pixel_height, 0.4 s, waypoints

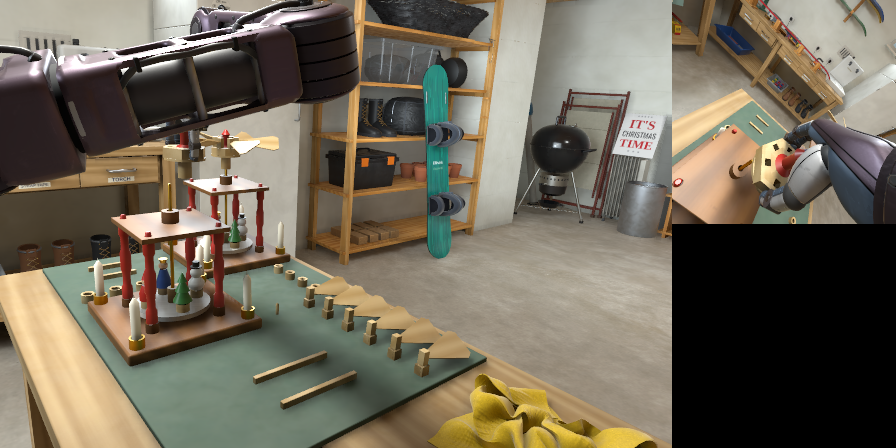R -238 115 814, 1 100 0, -64 0 77, 58, tips 13 5 104, 20 76 105, 5 75 105, -9 35 47, -18 35 43. Base. Camera 422, 1 26 96, 100 -6 0

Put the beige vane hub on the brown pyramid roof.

R167151305501499500485t500513500i499495500m500493499r500500500l500500500 B500500500
